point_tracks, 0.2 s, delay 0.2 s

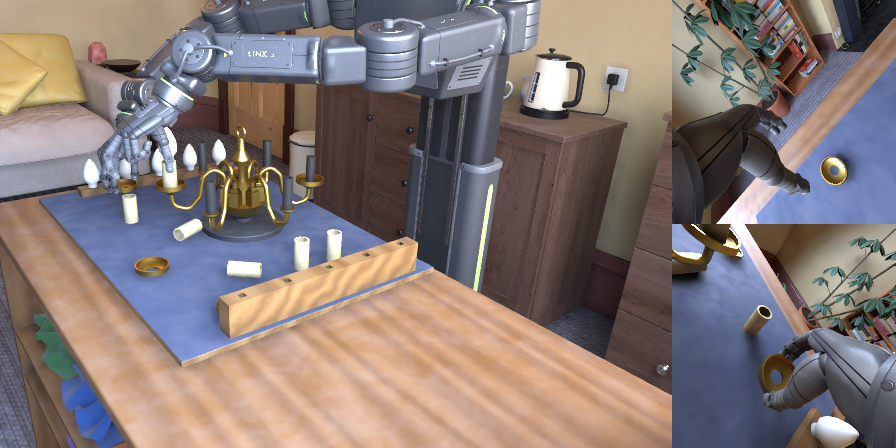R -458 -87 1299, -5 92 40, -39 35 -85, 51, tips 13 7 105, 20 71 106, 5 71 105, -8 34 52, -17 33 47. L -313 -88 973, -4 92 39, 89 -15 43, 73, tips 12 3 104, 20 -82 105, 5 -82 105, -8 -34 56, -18 -33 49. Base. Camera 521, 4 -92 -40
0: (117.5, 128.3, 1.251)
1: (133.9, 178.0, 1.329)
2: (111.2, 187.7, 1.269)
3: (0.013, 0.007, 0.105)
4: (0.020, 0.071, 0.106)
5: (0.005, 0.071, 0.105)
6: (-0.008, 0.034, 0.052)
7: (-0.017, 0.033, 0.047)
10: (134.7, 94.0, 0.926)
11: (170.4, 165.4, 0.993)
12: (111.4, 171.6, 0.953)
13: (0.012, 0.003, 0.104)
14: (0.020, -0.082, 0.105)
15: (0.005, -0.082, 0.105)
16: (-0.008, -0.034, 0.056)
17: (-0.018, -0.033, 0.049)
base: (0.000, 0.000, 0.000)

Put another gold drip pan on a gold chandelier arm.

0: (151.6, 85.5, 1.224)
1: (165.0, 139.7, 1.295)
2: (147.6, 146.0, 1.248)
3: (0.013, 0.019, 0.104)
4: (0.019, 0.067, 0.106)
5: (0.005, 0.063, 0.104)
6: (-0.008, 0.034, 0.049)
7: (-0.017, 0.033, 0.044)
10: (135.0, 93.7, 0.926)
11: (170.7, 165.1, 0.993)
12: (111.7, 171.4, 0.953)
16: (-0.009, -0.034, 0.056)
